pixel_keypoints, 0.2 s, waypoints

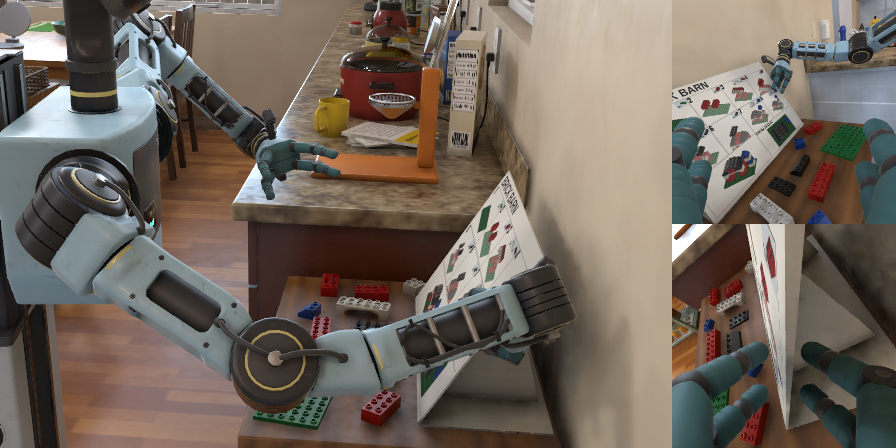R 209 145 1153, -8 26 96, 81 58 -9, 23, tips 19 -19 131, 19 20 131, -19 20 131, -19 -20 131. L -64 -90 1517, 47 38 -80, -87 33 -36, 112, tips 19 66 131, 19 -66 131, -19 -66 131, -19 66 131. Base. Camera 682, 3 -94 -35

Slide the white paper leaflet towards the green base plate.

R674634501639645501660666501t500505500i500495500m500495500r500505500 L437393499431441499496408499 B500500500
